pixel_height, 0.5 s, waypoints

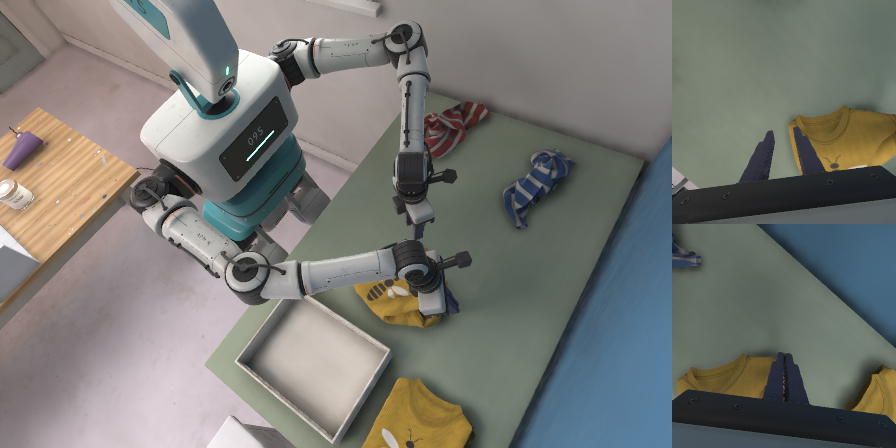R 88 932 292, 33 94 -7, -3 -6 -100, 3. L 21 927 505, -1 100 1, 32 1 -95, 35. Base. Camera 1004, -17 85 50, 98 20 0

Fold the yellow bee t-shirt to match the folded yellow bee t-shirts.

R452306072500499500497 L412242037499497499500 B500500500
